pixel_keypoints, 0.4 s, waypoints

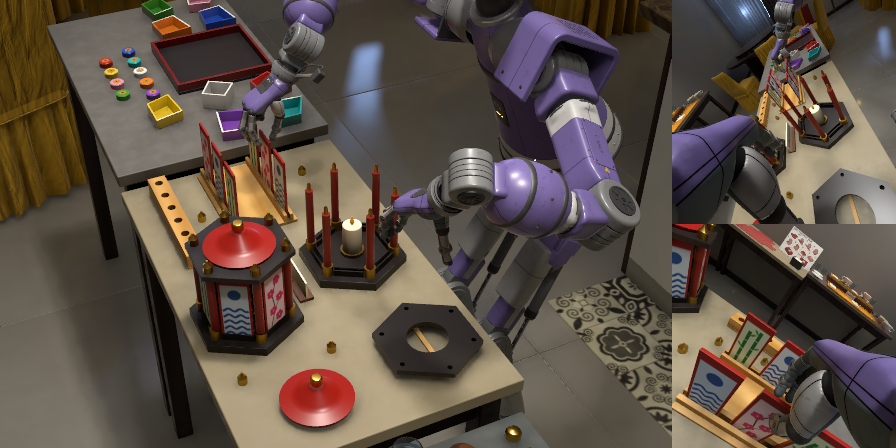R -154 -189 2136, 2 79 61, -91 26 -31, 21, tips 15 30 123, 23 65 125, 6 67 124, -10 40 66. L 143 32 1660, 2 79 61, 69 43 -58, 96, tips 15 12 123, 21 -106 124, 4 -106 125, -13 -107 122. Base. Camera 1270, -2 -79 -61

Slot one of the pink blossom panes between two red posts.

R425299501436369501422375502t500505500i500497499m500497500r500500500 L586441500 B500500500
